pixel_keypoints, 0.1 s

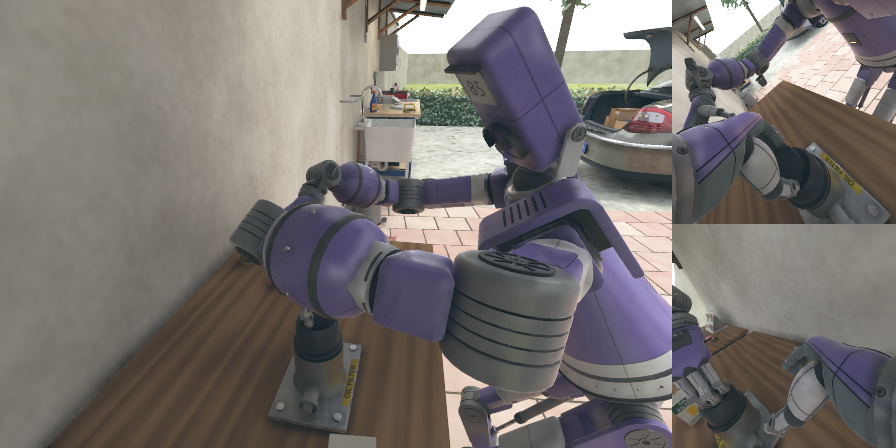R -86 60 761, 22 89 -39, -96 13 -24, 75, tips 15 2 125, 21 92 126, 4 92 125, -12 93 122. L -34 152 616, 1 91 41, -40 39 -83, 42, tips 15 -19 124, 21 -75 125, 4 -77 125, -13 -70 122. Base. Camera 1428, -1 -91 -42

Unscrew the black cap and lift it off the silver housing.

R451468501482535502436545500t500500500i500500500m500500500r500500500 L476538501480640508479615494t502474494i499516497m500509498r500500500
